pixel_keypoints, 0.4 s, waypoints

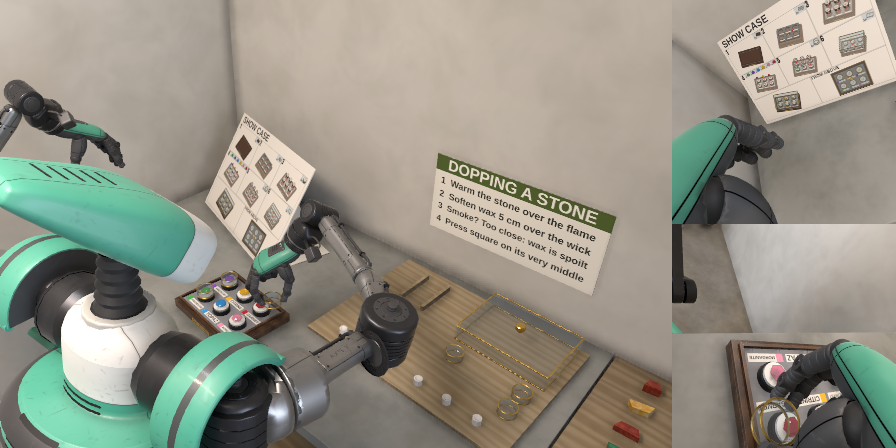R -139 159 1303, -1 85 53, -100 3 -8, 32, tips 15 23 124, 24 69 125, 7 70 125, -10 42 56, -22 41 51. L -520 -114 1305, -1 85 53, -59 42 -69, 96, tips 15 12 123, 21 -106 124, 4 -106 125, -13 -107 122, -28 -104 102. Base. Camera 932, 1 -85 -53

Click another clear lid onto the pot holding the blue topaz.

R392529523405595523388598521t502525493i498487496m499488495r500499501l501498502 L250344500238436500284407500 B500500500
